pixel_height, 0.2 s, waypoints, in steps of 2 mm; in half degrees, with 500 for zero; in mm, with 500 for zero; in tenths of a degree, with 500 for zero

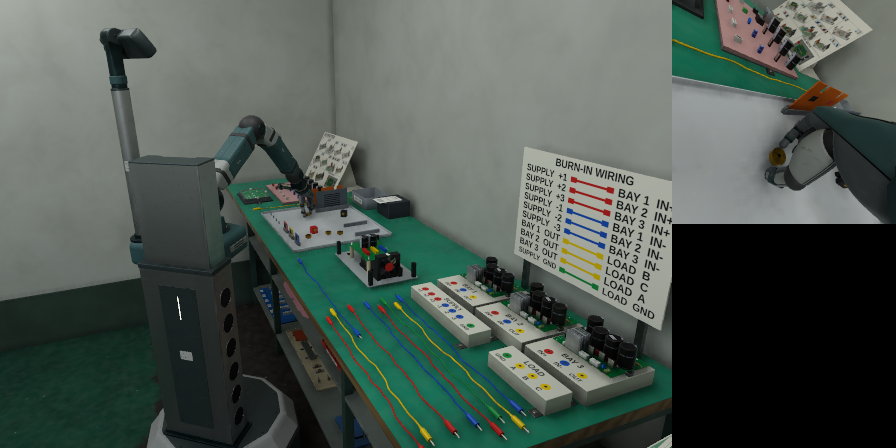R -152 708 2193, 0 100 0, 46 0 89, 22, tips 15 21 124, 15 72 125, 6 44 74. Base. Camera 1527, -1 33 94, 100 3 0

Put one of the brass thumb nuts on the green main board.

R306212410500500500494t500505500i499496500m500500500 B500500500
